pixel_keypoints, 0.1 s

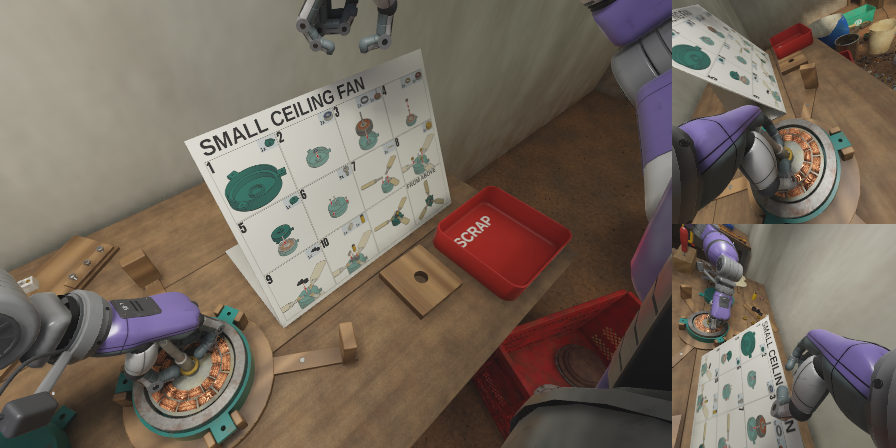R 13 -208 399, 0 65 76, -100 3 -3, 16, tips 17 25 106, 17 69 108, 6 43 74, -10 40 66. L -188 181 414, 2 79 62, -67 47 -57, 10, tips 18 -29 106, 18 -64 108, 6 -44 67, -10 -41 60. Base. Head -40 49. Camera 488, 0 -65 -76

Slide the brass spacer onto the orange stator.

R513099501526247501493248501t500500500i500500500m500500500r500500500 L319621500340724497366695503t500504500i499496500m500501502r500501501 B500500500
